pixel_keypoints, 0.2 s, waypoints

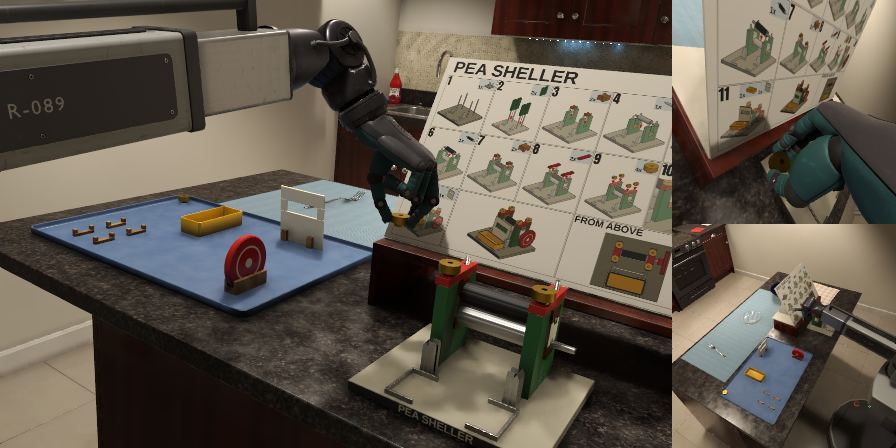R 87 -12 834, -9 95 29, 98 13 -13, 18, tips 15 31 121, 24 63 123, 6 64 123, -8 29 70, -16 29 62. Base. Camera 381, 7 -95 -29

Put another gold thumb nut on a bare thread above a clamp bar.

R606352447585489448603493450t502513496i499493498m501493497r500500498l501500502
